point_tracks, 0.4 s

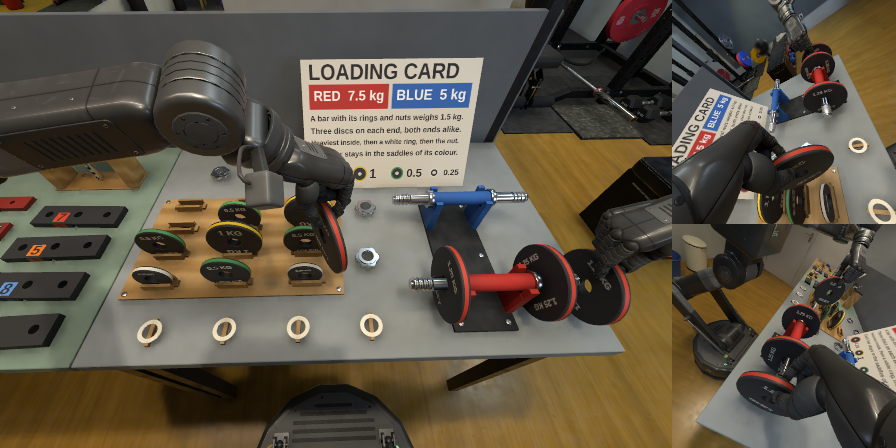R 447 78 446, 0 73 69, -100 2 -1, 1, tips 16 36 124, 16 59 125, 7 45 63, -10 43 56, -22 41 51. L -15 -10 410, -1 62 79, -90 33 -27, 1, tips 15 -35 124, 16 -58 125, 7 -45 63, -10 -43 56, -22 -42 51. Base. Head -2 47. Camera 1323, 0 -61 -79
0: (669.9, 215.9, 0.363)
1: (614.4, 270.3, 0.446)
2: (602.0, 270.5, 0.445)
3: (0.016, 0.036, 0.124)
4: (0.016, 0.059, 0.125)
5: (0.007, 0.045, 0.063)
6: (-0.010, 0.043, 0.056)
7: (-0.022, 0.041, 0.051)
10: (322.9, 150.3, 0.316)
11: (318.5, 218.4, 0.407)
12: (331.3, 213.8, 0.413)
13: (0.015, -0.035, 0.124)
14: (0.016, -0.058, 0.125)
15: (0.007, -0.045, 0.063)
16: (-0.010, -0.043, 0.056)
17: (-0.022, -0.042, 0.051)
base: (0.000, 0.000, 0.000)
head: (-0.032, 0.819)

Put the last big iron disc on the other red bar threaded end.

0: (674.2, 213.8, 0.359)
1: (617.1, 269.1, 0.441)
2: (604.9, 269.3, 0.441)
3: (0.020, 0.065, 0.111)
4: (0.021, 0.031, 0.111)
6: (-0.011, 0.043, 0.056)
7: (-0.021, 0.041, 0.051)
10: (396.6, 199.0, 0.322)
11: (376.5, 253.8, 0.415)
12: (389.1, 251.9, 0.417)
13: (0.019, -0.064, 0.111)
14: (0.022, -0.028, 0.110)
17: (-0.021, -0.042, 0.051)
